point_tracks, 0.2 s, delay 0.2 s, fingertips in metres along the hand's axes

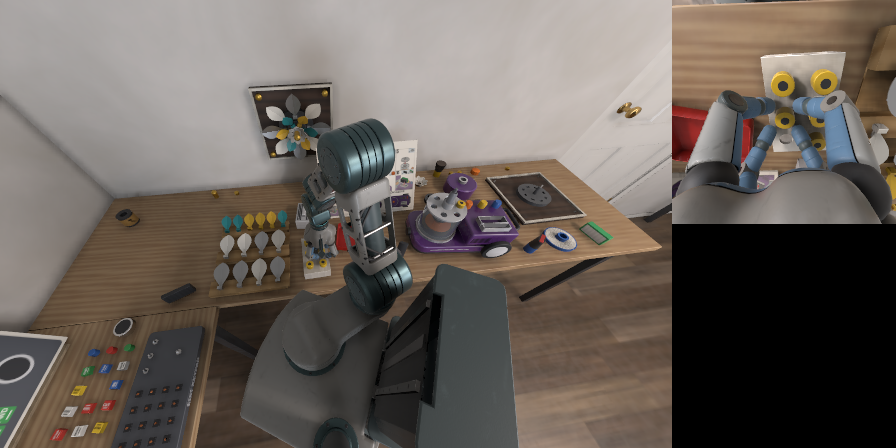R -53 97 834, 0 61 79, -78 -49 38, 39, tips 0 -29 157, 29 0 158, 0 29 157, -29 0 158. Base. Head -69 52. Camera 778, 0 -62 -79
0: (318.9, 230.1, 0.739)
1: (326.7, 253.5, 0.822)
2: (314.8, 245.0, 0.845)
3 thumb: (0.000, -0.029, 0.157)
4 index: (0.029, 0.000, 0.158)
5 middle: (0.000, 0.029, 0.157)
6 ring: (-0.029, 0.000, 0.158)
base: (0.000, 0.000, 0.000)
head: (-1.204, 0.907)

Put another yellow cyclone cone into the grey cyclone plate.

0: (318.8, 230.2, 0.739)
1: (325.6, 252.7, 0.824)
2: (315.7, 245.7, 0.843)
3 thumb: (0.000, -0.024, 0.157)
4 index: (0.024, 0.000, 0.158)
5 middle: (0.000, 0.024, 0.157)
6 ring: (-0.024, 0.000, 0.158)
